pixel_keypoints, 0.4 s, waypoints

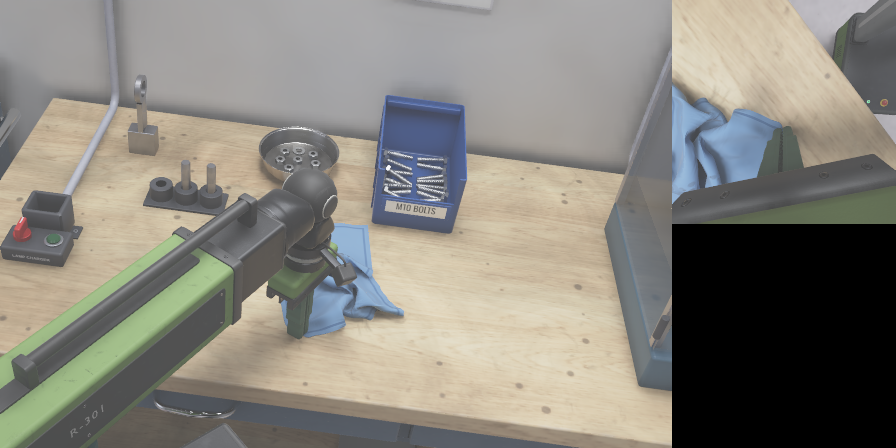R -58 155 1312, -9 75 65, -55 51 -66, 2. Camera 987, 10 -76 -65

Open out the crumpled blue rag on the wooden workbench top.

R448550510458643496452653498
